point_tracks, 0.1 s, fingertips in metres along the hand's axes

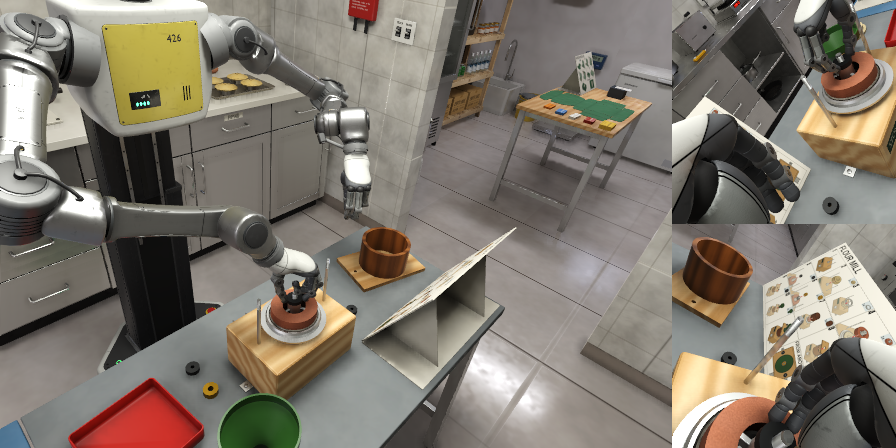R -92 157 945, -10 83 56, 93 -13 36, 28, tips 15 29 134, 26 73 135, 7 74 135, -11 43 70. L 34 -37 1141, -10 82 56, -20 -56 80, 25, tips 15 -30 134, 25 -71 135, 7 -71 135, -11 -44 71. Base. Camera 865, 10 -83 -56
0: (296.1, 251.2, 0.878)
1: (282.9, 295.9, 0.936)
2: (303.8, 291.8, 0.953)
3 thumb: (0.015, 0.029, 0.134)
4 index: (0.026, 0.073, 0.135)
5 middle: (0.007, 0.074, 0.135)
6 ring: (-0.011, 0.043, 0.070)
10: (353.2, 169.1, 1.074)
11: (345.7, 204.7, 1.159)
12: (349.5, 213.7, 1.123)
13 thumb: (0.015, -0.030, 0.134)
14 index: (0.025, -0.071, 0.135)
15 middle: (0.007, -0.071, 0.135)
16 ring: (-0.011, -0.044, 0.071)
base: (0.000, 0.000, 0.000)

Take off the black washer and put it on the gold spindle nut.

0: (296.1, 251.1, 0.878)
1: (286.3, 295.2, 0.939)
2: (300.5, 292.4, 0.951)
3 thumb: (0.017, 0.047, 0.130)
4 index: (0.025, 0.065, 0.134)
5 middle: (0.006, 0.065, 0.133)
6 ring: (-0.011, 0.043, 0.067)
10: (353.2, 169.1, 1.075)
11: (345.7, 204.7, 1.160)
12: (349.6, 213.8, 1.123)
